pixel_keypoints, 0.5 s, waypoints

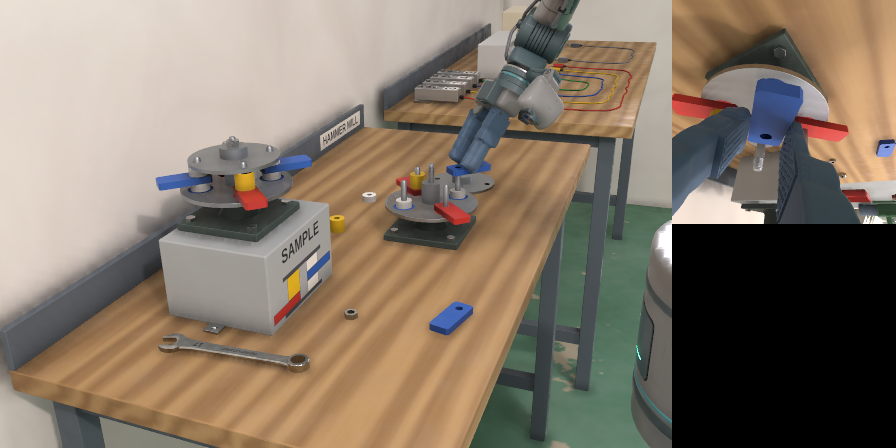R 228 -105 1279, -50 87 4, 35 25 -90, 29. Camera 530, -4 -92 -39

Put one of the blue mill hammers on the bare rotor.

R665327504625416500636421509
